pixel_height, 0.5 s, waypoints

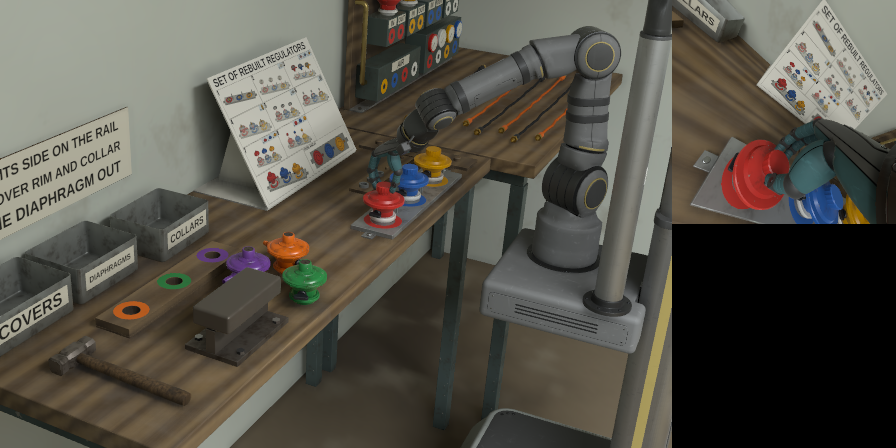R 130 761 1816, 1 100 0, -71 0 71, 26, tips 12 20 104, 21 58 105, 6 59 105. Base. Camera 850, 2 42 91, 100 -4 0

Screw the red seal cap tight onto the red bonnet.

R384184089501635501485t504521493i498488497m500490497 B499500500
